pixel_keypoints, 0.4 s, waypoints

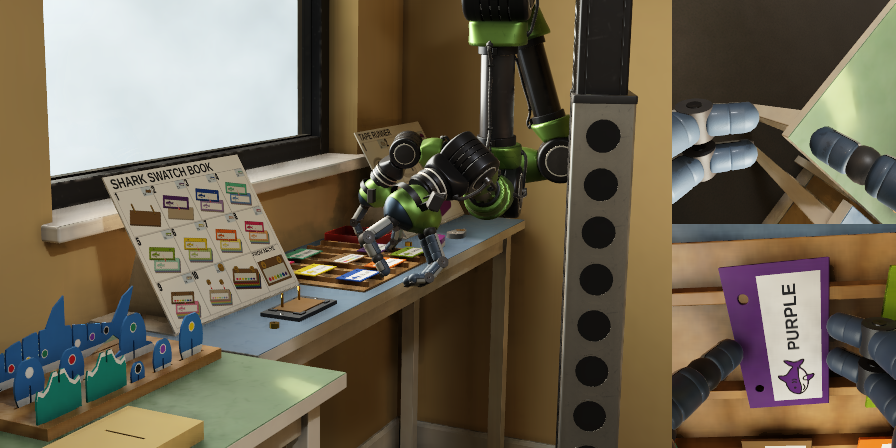R 96 44 2469, -1 98 18, 91 8 -40, 50, tips 0 -34 145, 12 33 147, -12 33 146. L 91 86 1575, -24 92 -31, -92 -31 -23, 27, tips 0 23 129, 12 -22 131, -12 -22 131. Base. Camera 1270, 0 -98 -18

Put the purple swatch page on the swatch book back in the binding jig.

R540453500528526499552529501t500502500i500497500m500497499 L576474500543575500574592500t500500500i500500500m500500500 B500500500
